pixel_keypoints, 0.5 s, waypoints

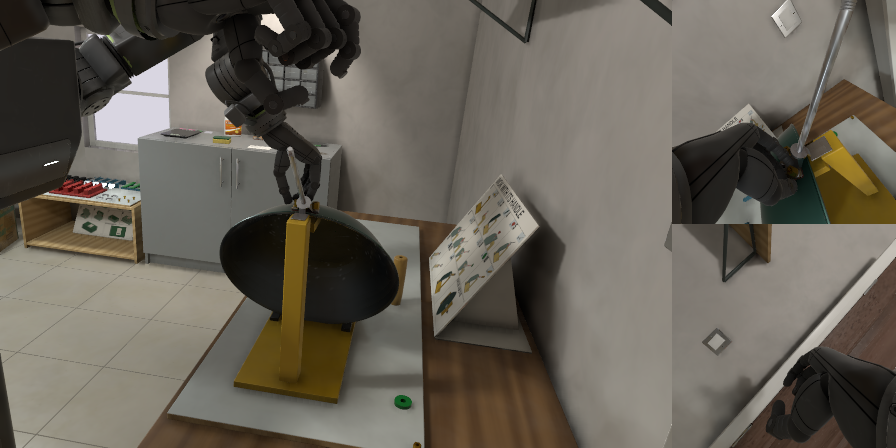R -7 -91 345, 57 80 18, 81 -50 -30, 11, tips 14 23 91, 14 56 92, 5 36 62, -8 34 55, -17 33 50. L -60 -40 779, -8 94 34, -100 -6 -7, 6, tips 9 -26 104, 18 -52 106, 4 -38 101, -11 -42 103, -23 -43 92. Base. Camera 538, 8 -94 -33

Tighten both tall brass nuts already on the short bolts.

R384105499469324501509279497t500500500i501499500m500500500r500500500l500500499 L465344498453460496467460499t500500500i500500500m500500500r500499500l500500500 B500500500
